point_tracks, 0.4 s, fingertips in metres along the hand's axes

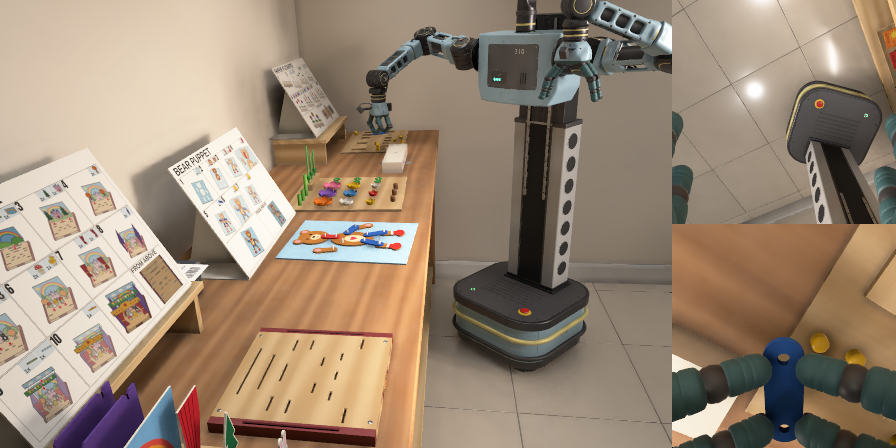R 175 -353 2204, 7 93 37, -34 -33 88, 11, tips 19 -13 108, 19 13 108, -19 13 108, -19 -13 108. L 612 -339 1446, 7 93 36, -77 -18 61, 112, tips 19 66 131, 19 -66 131, -19 -66 131, -19 66 131. Base. Camera 1343, -7 -93 -37
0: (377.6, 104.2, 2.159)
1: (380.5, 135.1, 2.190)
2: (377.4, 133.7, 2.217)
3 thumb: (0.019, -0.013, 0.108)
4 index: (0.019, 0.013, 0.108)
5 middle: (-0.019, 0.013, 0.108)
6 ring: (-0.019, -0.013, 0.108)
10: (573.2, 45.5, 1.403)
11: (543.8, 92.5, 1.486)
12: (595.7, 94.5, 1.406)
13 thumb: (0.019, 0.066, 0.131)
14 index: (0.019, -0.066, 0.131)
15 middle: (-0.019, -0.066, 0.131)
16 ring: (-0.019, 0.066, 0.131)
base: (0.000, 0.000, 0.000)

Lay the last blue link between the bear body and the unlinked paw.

0: (369.2, 111.5, 2.030)
1: (372.4, 143.9, 2.066)
2: (369.1, 143.1, 2.082)
3 thumb: (0.019, -0.011, 0.108)
4 index: (0.019, 0.011, 0.107)
5 middle: (-0.019, 0.011, 0.107)
6 ring: (-0.019, -0.010, 0.106)
10: (573.2, 45.6, 1.403)
11: (543.8, 92.6, 1.486)
12: (595.7, 94.7, 1.406)
